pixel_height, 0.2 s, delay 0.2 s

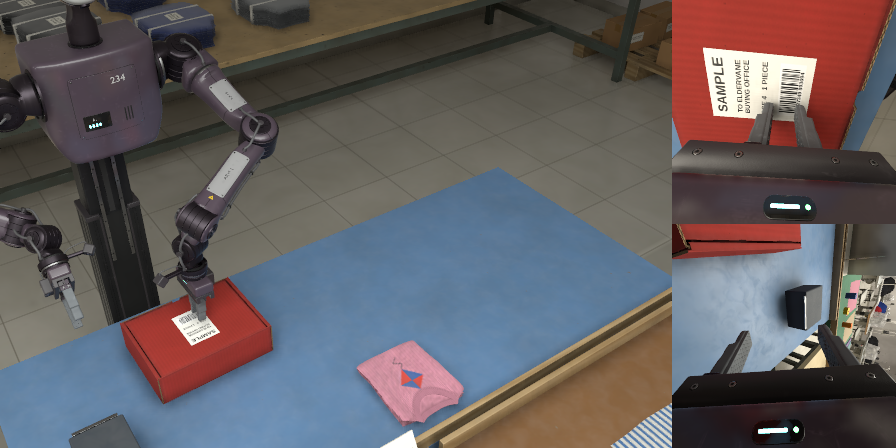R -606 1174 1219, 44 61 -66, 34 -79 -51, 80. L -353 1254 1326, -2 100 -3, -58 1 82, 25. Base. Camera 1350, -1 60 80, 100 1 0

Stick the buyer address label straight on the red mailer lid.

R076318176 L201300124498500502516 B500500500
